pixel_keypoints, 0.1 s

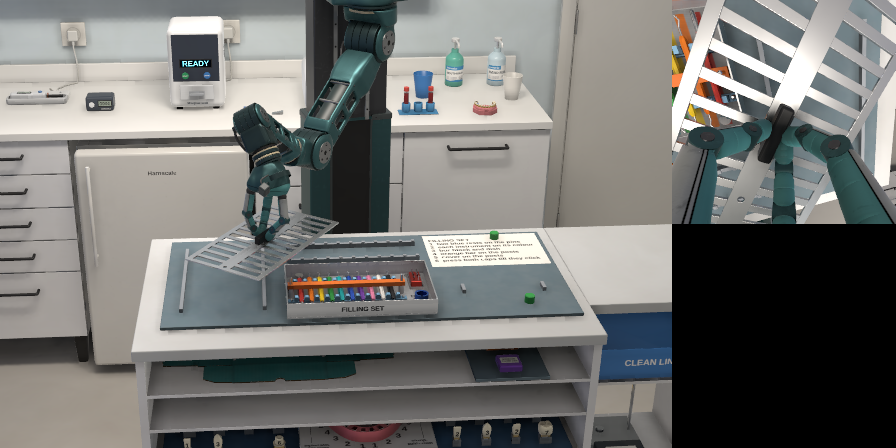R -164 16 2405, -17 94 29, -82 -29 49, 5, tips 0 -21 151, 4 2 151, -6 3 152. Base. Camera 1139, 0 -91 -41

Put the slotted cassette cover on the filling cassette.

R450423493449507490432494499t500530481i466480466m535480464 B500500500
